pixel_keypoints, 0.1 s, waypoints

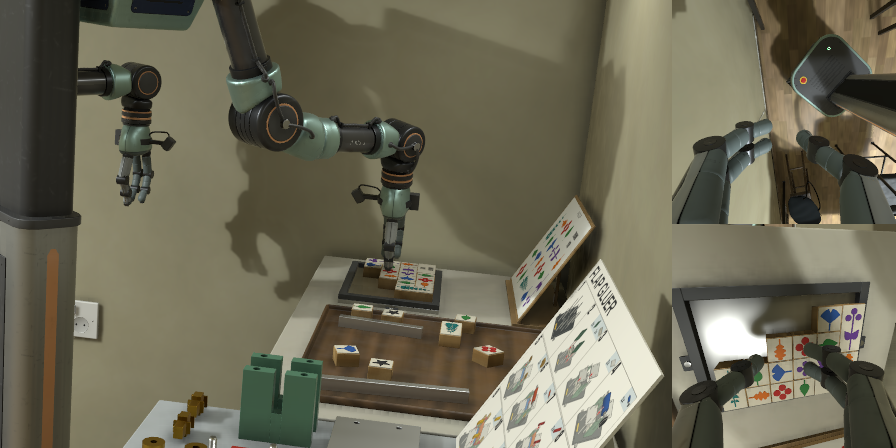R 104 62 2050, -6 93 37, 13 -36 92, 42, tips 0 -30 145, 12 29 147, -12 29 147. L -414 -57 2158, -9 97 21, -25 18 -95, 25, tips 0 22 145, 12 -21 146, -12 -21 146. Base. Camera 560, 9 -97 -21

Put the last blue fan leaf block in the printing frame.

R558461499550556501553539498t500500500i500500500m500500500 L300370500291460499303454501t500501499i500500500m500500500 B500500500
